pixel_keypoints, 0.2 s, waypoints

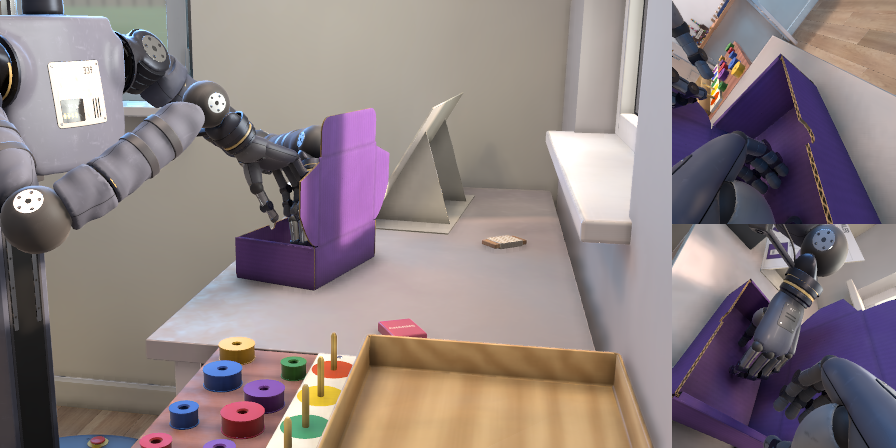R -92 -21 1396, 29 95 6, 61 -23 75, 24, tips 15 27 124, 21 66 125, 4 66 125, -13 67 121, -28 69 109. L -47 59 1538, 17 97 16, 28 -20 94, 39, tips 13 -24 123, 19 -81 124, 4 -74 125, -13 -76 122, -27 -78 109. Base. Camera 436, 0 -97 -24

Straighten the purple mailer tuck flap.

R430332492434442500458433496t499501500i500500500m500500500r500500500l500499500 L463466504478555504469566507t503499501i502504501m500501500r500500500l500501500
